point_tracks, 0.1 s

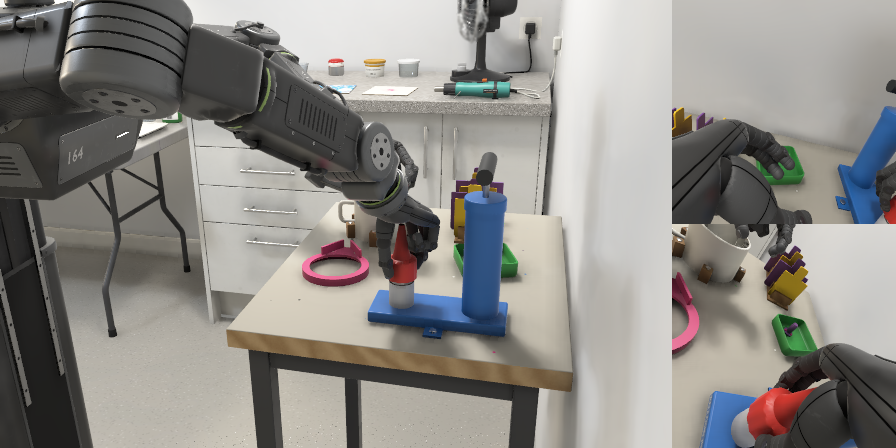R 89 54 884, 3 93 36, 72 -27 64, 34, tips 13 14 104, 20 61 105, 6 60 105, -8 34 54, -18 33 49. L 85 -63 1034, 12 83 -55, -99 8 -10, 36, tips 12 -15 104, 20 -63 105, 5 -64 105, -8 -34 55, -18 -33 50. Base. Camera 1292, -3 -93 -36
0: (401.9, 177.2, 0.841)
1: (388.0, 269.6, 0.867)
2: (414.6, 257.2, 0.901)
3: (0.013, 0.014, 0.104)
4: (0.020, 0.061, 0.105)
5: (0.006, 0.060, 0.105)
6: (-0.008, 0.034, 0.054)
7: (-0.018, 0.033, 0.049)
10: (377.3, 125.0, 1.099)
11: (371.6, 183.7, 1.031)
12: (407.1, 181.1, 1.036)
13: (0.012, -0.015, 0.104)
14: (0.020, -0.063, 0.105)
15: (0.005, -0.064, 0.105)
16: (-0.008, -0.034, 0.055)
17: (-0.018, -0.033, 0.050)
base: (0.000, 0.000, 0.000)

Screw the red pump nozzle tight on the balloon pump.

0: (402.0, 177.7, 0.841)
1: (389.0, 266.9, 0.876)
2: (412.9, 260.7, 0.892)
3: (0.014, 0.036, 0.099)
4: (0.019, 0.050, 0.102)
5: (0.005, 0.049, 0.101)
6: (-0.008, 0.034, 0.052)
7: (-0.018, 0.033, 0.048)
10: (377.4, 125.0, 1.099)
11: (371.7, 183.7, 1.031)
12: (407.1, 181.2, 1.036)
14: (0.020, -0.064, 0.105)
15: (0.006, -0.063, 0.105)
